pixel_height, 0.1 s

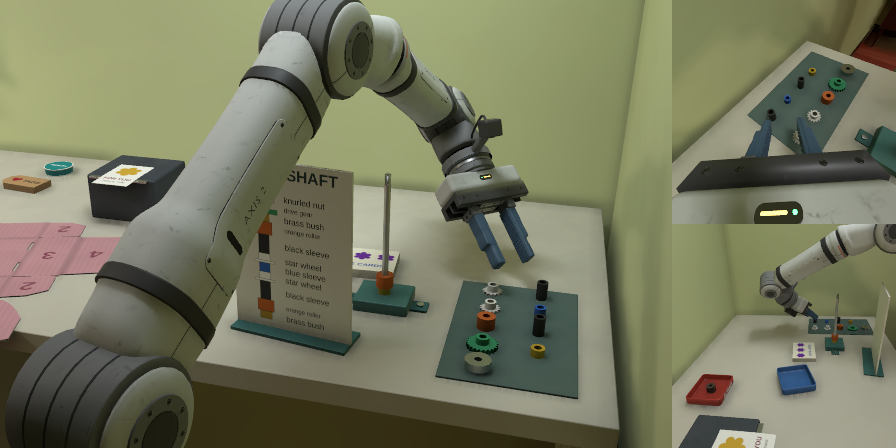R 229 431 934, 33 64 -69, -90 0 -43, 36. Camera 483, 0 38 92, 100 0 0

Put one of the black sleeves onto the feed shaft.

R530257052500504500500
